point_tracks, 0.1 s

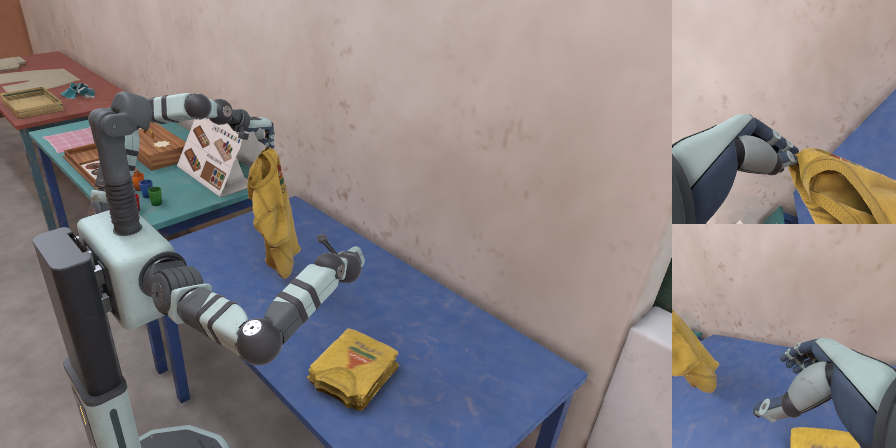R 6 95 1461, -50 21 84, 78 -32 54, 63, tips 13 2 105, 18 77 106, 3 77 105, -10 77 102. L -199 -239 1660, 24 70 67, -73 59 -35, 0, tips 12 -35 104, 18 -41 105, 3 -39 105, -10 -38 102. Base. Camera 1151, 2 -86 -51
0: (361.7, 251.1, 1.360)
1: (325.0, 264.2, 1.438)
2: (349.1, 253.0, 1.483)
3: (0.013, 0.002, 0.105)
4: (0.018, 0.077, 0.106)
5: (0.003, 0.077, 0.105)
6: (-0.010, 0.077, 0.102)
10: (255.7, 110.9, 1.579)
11: (266.6, 145.9, 1.657)
12: (271.7, 142.3, 1.664)
13: (0.012, -0.035, 0.104)
14: (0.018, -0.041, 0.105)
15: (0.003, -0.039, 0.105)
16: (-0.010, -0.038, 0.102)
base: (0.000, 0.000, 0.000)

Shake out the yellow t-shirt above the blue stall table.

0: (358.0, 247.9, 1.371)
1: (318.7, 261.2, 1.444)
2: (347.6, 247.5, 1.498)
3: (0.013, -0.008, 0.104)
4: (0.018, 0.087, 0.105)
5: (0.003, 0.087, 0.105)
6: (-0.010, 0.086, 0.102)
10: (255.6, 110.8, 1.580)
11: (266.5, 145.8, 1.657)
12: (271.6, 142.2, 1.664)
13: (0.019, -0.075, 0.077)
14: (0.014, -0.015, 0.089)
15: (0.005, -0.027, 0.097)
16: (-0.010, -0.038, 0.103)
